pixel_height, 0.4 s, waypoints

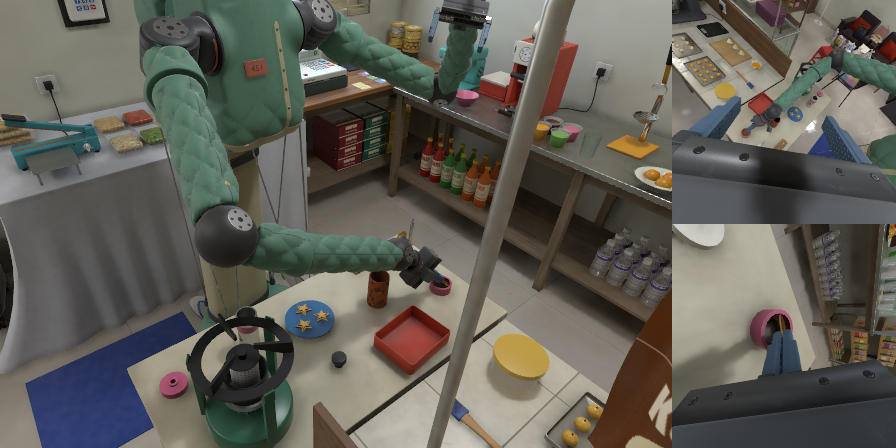R 318 905 989, 68 67 31, 61 -74 28, 1. L 299 290 1167, -29 54 -79, -96 -11 28, 110. Camera 956, 1 59 81, 100 -2 0

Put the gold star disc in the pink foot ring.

R437277049500500500499 L455040665
